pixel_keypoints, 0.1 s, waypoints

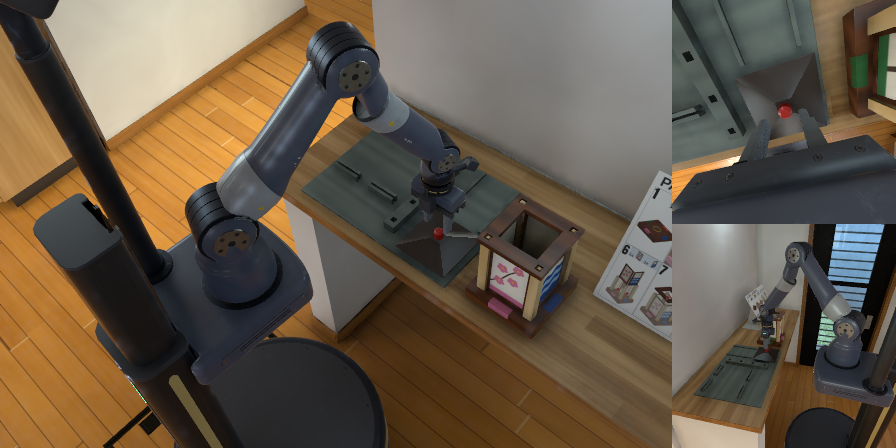R 225 -5 1522, 11 62 78, 71 49 -50, 43. Base. Camera 1298, -11 -62 -78

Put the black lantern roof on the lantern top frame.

R601449507590491507611512507 B500500500
